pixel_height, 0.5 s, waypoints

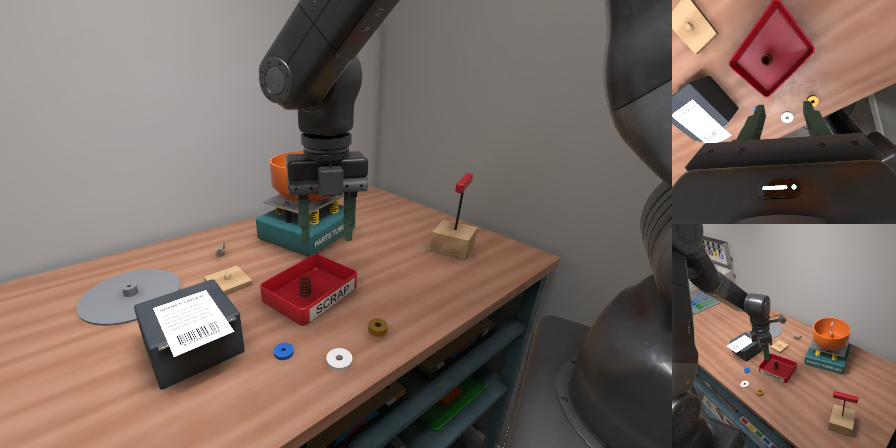R -13 244 496, 0 100 1, 98 0 18, 54. Base. Camera 402, 0 42 91, 100 0 0

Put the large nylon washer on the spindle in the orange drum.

R338337044500500500500 B500500500
